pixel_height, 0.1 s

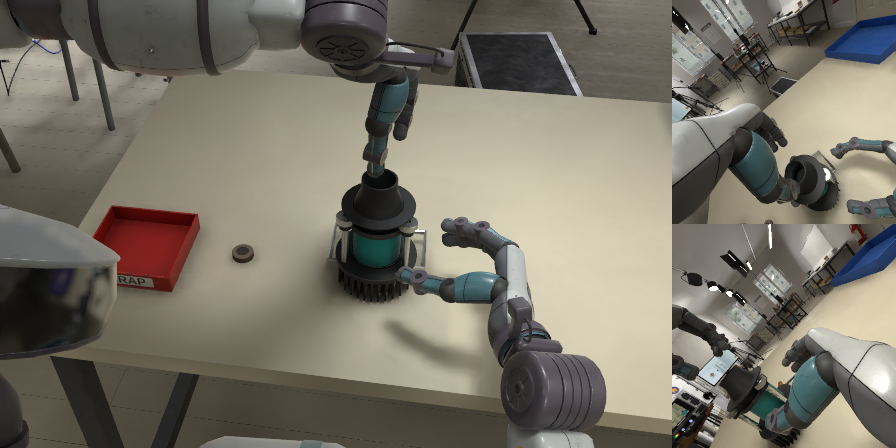R 129 652 678, -77 18 62, 62 -1 78, 84, tips 21 6 154, 30 110 155, 6 110 155. L 62 514 732, -2 100 -1, -32 -2 -95, 63, tips 21 -16 153, 30 -99 155, 6 -99 154. Base. Camera 746, 0 66 75, 100 0 0

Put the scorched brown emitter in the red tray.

R451246120500500500499t500500500i501500500m500500500 L385142231500500500501t500500500i500500500m500500500 B500500500
